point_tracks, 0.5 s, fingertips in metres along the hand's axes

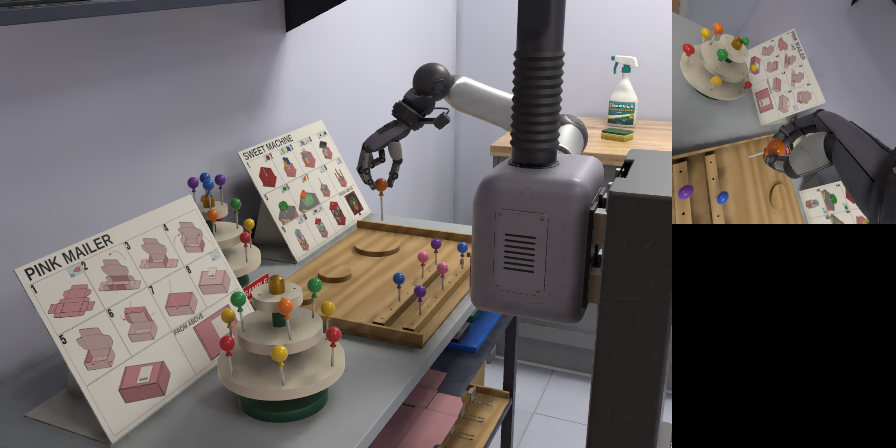R 84 -77 1391, 3 94 33, -99 7 -11, 18, tips 13 25 104, 20 56 105, 5 55 105, -8 35 47. Base. Camera 676, -3 -95 -32
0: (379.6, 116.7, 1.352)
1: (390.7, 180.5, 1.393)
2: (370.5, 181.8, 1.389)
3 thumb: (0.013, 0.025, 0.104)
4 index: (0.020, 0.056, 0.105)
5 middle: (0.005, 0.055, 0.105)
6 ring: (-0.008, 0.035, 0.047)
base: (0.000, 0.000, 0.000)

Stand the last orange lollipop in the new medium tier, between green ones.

0: (324.9, 142.2, 1.269)
1: (333.7, 209.4, 1.310)
2: (320.9, 210.8, 1.305)
3 thumb: (0.014, 0.044, 0.097)
4 index: (0.019, 0.047, 0.102)
5 middle: (0.005, 0.045, 0.101)
